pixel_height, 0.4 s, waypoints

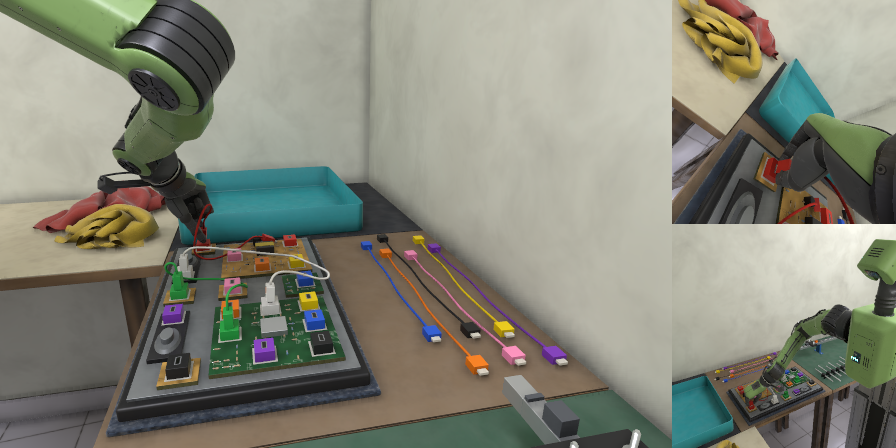R -266 292 812, 31 95 7, -9 -4 99, 5, tips 11 34 125, 15 63 127, 6 45 62, -10 43 56. Base. Camera 359, 0 32 95, 100 1 0

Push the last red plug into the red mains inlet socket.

R202237060498500498495t505517495i503480494m500500501r500500500 B500500500
